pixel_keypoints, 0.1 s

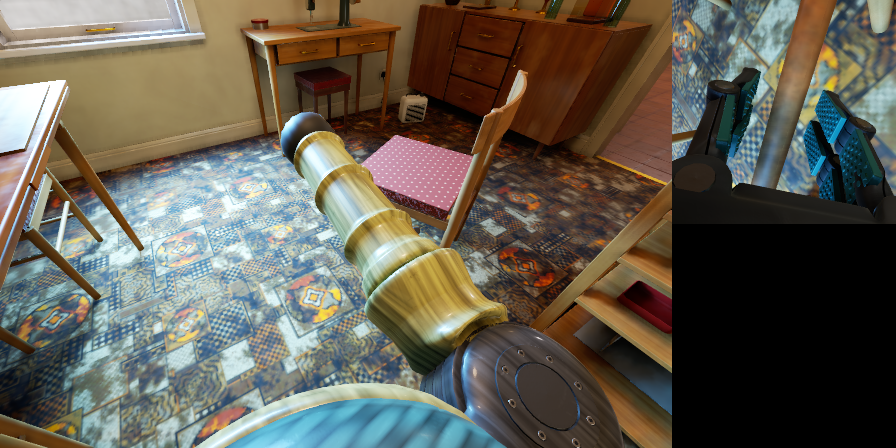R 291 65 1164, 47 36 81, -48 87 -11, 52. Base. Head -40 43. Camera 1087, 0 -73 -68

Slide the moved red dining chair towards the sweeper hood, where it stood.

R560507501572511501565533501 B500500500
